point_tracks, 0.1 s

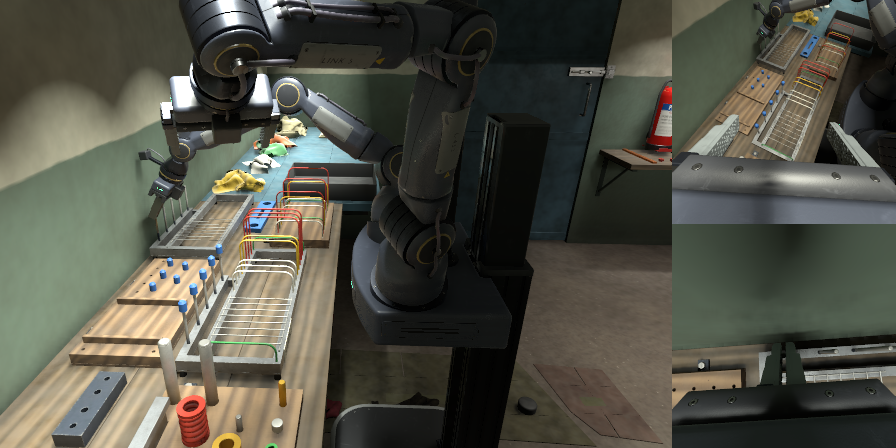R -516 -30 1259, -50 79 35, 4 -39 92, 4. L -159 -114 614, -25 30 92, 94 -13 30, 110. Base. Camera 1445, 0 -92 -39
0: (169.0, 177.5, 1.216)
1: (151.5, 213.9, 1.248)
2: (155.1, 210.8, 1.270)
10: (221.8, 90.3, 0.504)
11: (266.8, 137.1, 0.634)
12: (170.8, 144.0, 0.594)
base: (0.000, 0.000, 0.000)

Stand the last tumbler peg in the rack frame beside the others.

0: (169.2, 179.6, 1.219)
1: (152.1, 215.6, 1.252)
2: (155.0, 213.0, 1.270)
10: (222.0, 90.2, 0.504)
11: (267.0, 137.0, 0.633)
12: (170.9, 143.9, 0.594)
